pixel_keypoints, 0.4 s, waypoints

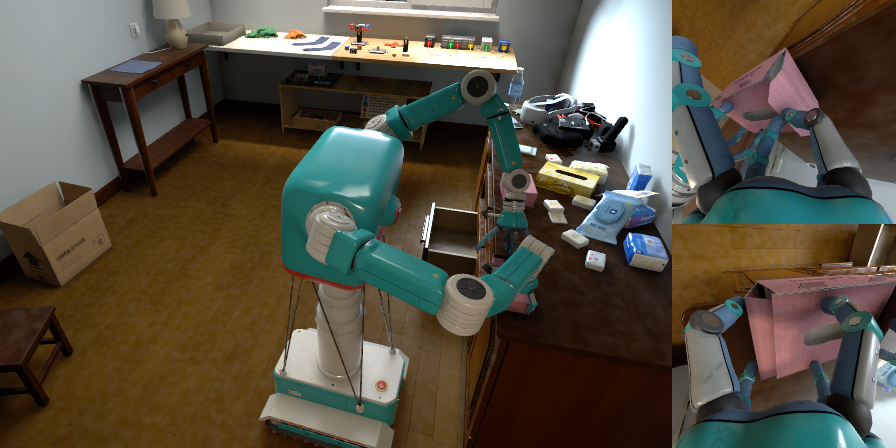R 490 190 1229, 10 56 82, 86 -46 20, 100, tips 0 -56 123, 56 0 123, 0 57 123, -56 0 123. L 518 85 1327, -3 99 14, 7 -14 99, 0, tips 0 4 122, 94 0 110, 0 -7 123, -59 0 124. Base. Camera 924, 0 -82 -58

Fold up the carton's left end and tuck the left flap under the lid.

R686572502659617502690588501t500500499i501500500m500496501r501500500 L676485509668541515673544509t500501501i499500500m500502500r500500500 B500500500
